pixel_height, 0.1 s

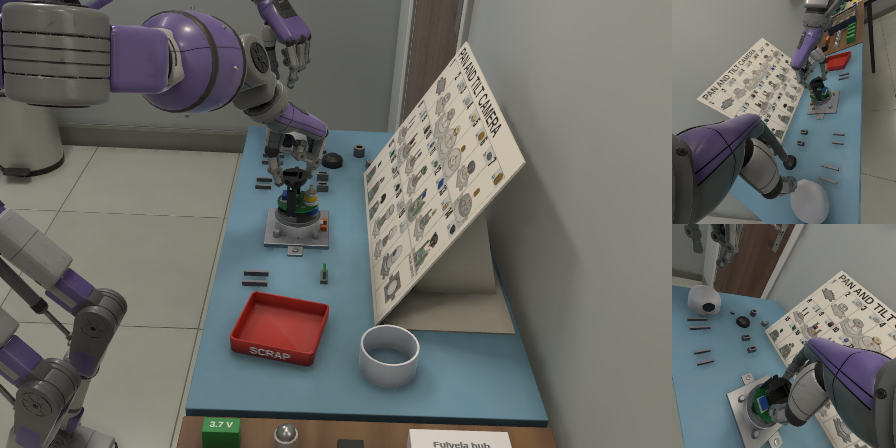R -34 530 939, -1 100 -1, 83 1 56, 23, tips 15 20 124, 15 71 125, 6 45 63, -10 44 55. L -70 480 1207, 0 100 1, -70 0 71, 14, tips 15 -26 124, 16 -68 126, 6 -43 74, -10 -40 66. Base. Camera 633, 3 55 83, 100 -6 0

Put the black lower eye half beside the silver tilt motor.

R294174101500500500485t501514497i502487497m500500500r500500500 L282076153500500500501t500500500i500500500m500500500r500500499
